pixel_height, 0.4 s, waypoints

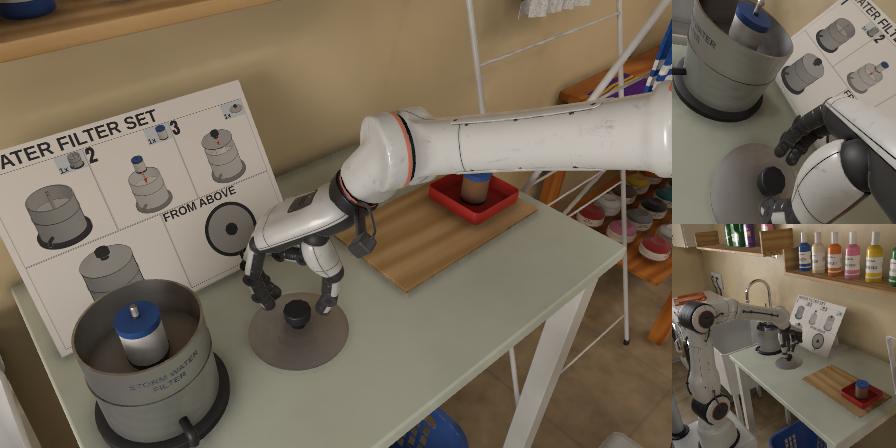R -65 563 546, 1 100 0, -96 0 27, 57, tips 22 27 177, 33 106 178, 9 105 178, -14 57 94, -30 56 85. Camera 630, -1 62 79, 100 1 0

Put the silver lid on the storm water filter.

R296306050500500500492t500503500i500495500m500496500r500500499l500500500
